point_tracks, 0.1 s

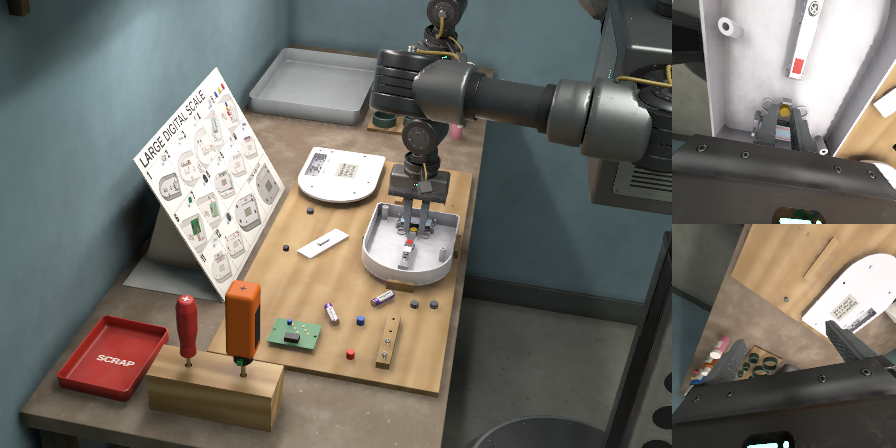R 195 -275 1838, -13 78 62, -79 29 -54, 110. L 155 4 1688, -5 84 53, -97 -16 17, 18. Base. Camera 936, 5 -84 -53
0: (437.1, 45.1, 1.764)
1: (447.2, 89.2, 1.873)
2: (403.0, 101.9, 1.803)
10: (419.7, 171.7, 1.624)
11: (404.0, 223.3, 1.691)
12: (423.1, 226.5, 1.685)
base: (0.000, 0.000, 0.000)

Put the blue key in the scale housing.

0: (437.1, 45.1, 1.764)
1: (447.1, 89.2, 1.873)
2: (402.9, 102.0, 1.803)
10: (420.7, 162.5, 1.612)
11: (404.8, 214.8, 1.680)
12: (424.1, 217.9, 1.673)
